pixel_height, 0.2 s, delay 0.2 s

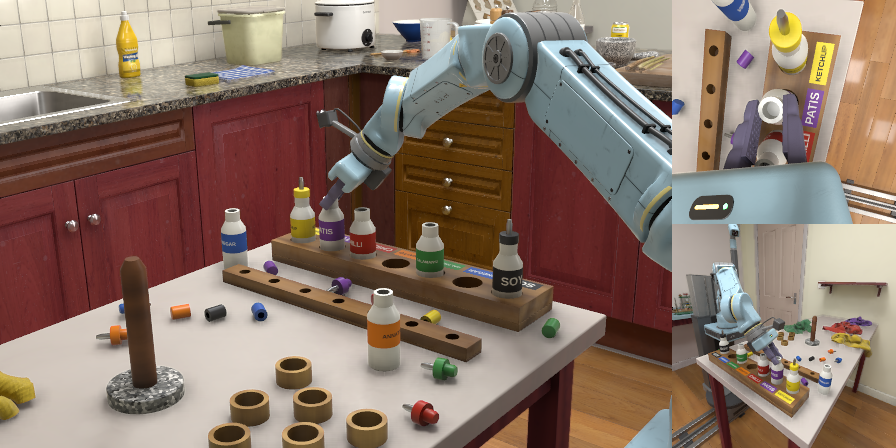R -13 389 1337, -59 77 23, 36 -1 93, 22. Camera 506, -1 31 95, 100 3 0

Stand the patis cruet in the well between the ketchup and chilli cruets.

R334200110500500500478
